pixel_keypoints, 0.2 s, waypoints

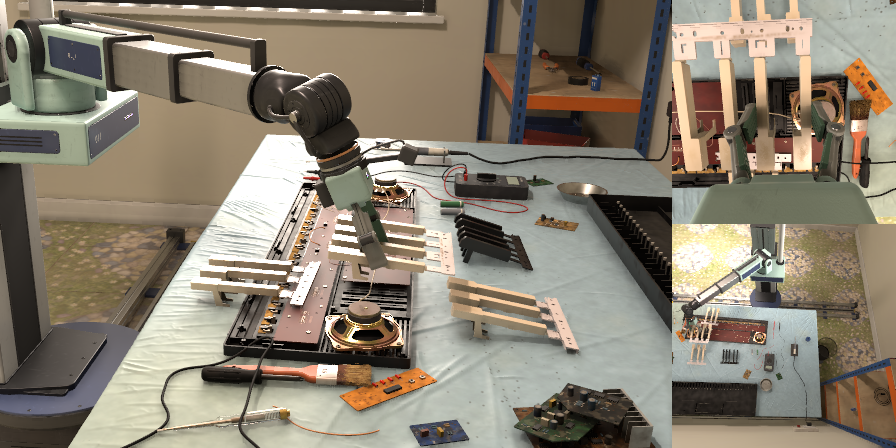R 62 38 1150, 38 88 28, -10 34 -94, 65. Base. Camera 1228, 2 -94 -34

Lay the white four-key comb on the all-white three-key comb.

R560433485588531484589561491
